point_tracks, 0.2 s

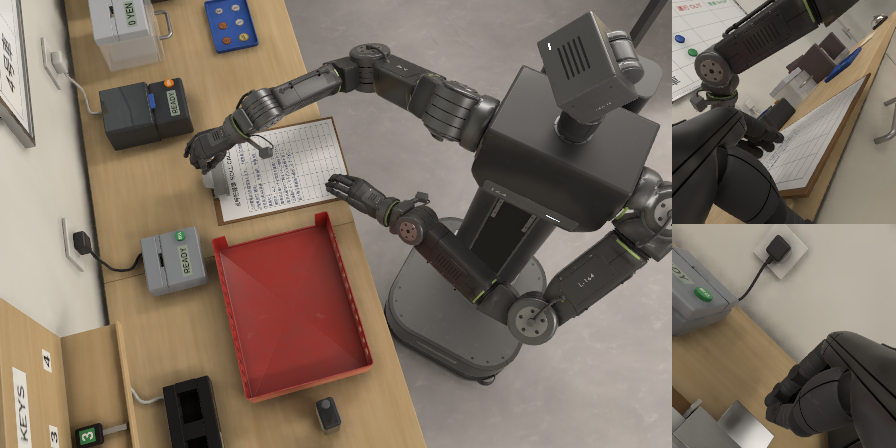R -289 -121 1416, -34 50 80, -87 17 -47, 0, tips 12 33 104, 18 40 105, 3 41 105, -10 42 102, -23 72 92. L 29 -69 1457, -48 2 88, 65 68 34, 81, tips 13 10 103, 18 -89 104, 3 -90 105, -11 -90 102, -24 -88 86. Camera 1313, 2 -41 -91
0: (213.8, 134.8, 1.320)
1: (208.1, 167.5, 1.421)
2: (199.3, 168.7, 1.411)
3: (0.012, 0.033, 0.104)
4: (0.018, 0.040, 0.105)
5: (0.003, 0.041, 0.105)
6: (-0.010, 0.042, 0.102)
7: (-0.023, 0.072, 0.092)
10: (376.1, 188.8, 1.351)
11: (362.1, 207.8, 1.474)
12: (333.5, 176.8, 1.440)
13: (0.013, 0.010, 0.103)
14: (0.018, -0.089, 0.104)
15: (0.003, -0.090, 0.105)
16: (-0.011, -0.090, 0.102)
17: (-0.024, -0.088, 0.086)

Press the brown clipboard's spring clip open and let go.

0: (213.6, 136.4, 1.327)
1: (207.9, 168.8, 1.427)
2: (199.2, 170.0, 1.418)
3: (0.013, 0.038, 0.103)
4: (0.018, 0.041, 0.105)
5: (0.003, 0.041, 0.104)
6: (-0.010, 0.043, 0.102)
7: (-0.023, 0.073, 0.092)
10: (375.2, 190.0, 1.358)
11: (361.3, 208.8, 1.480)
12: (332.8, 178.0, 1.446)
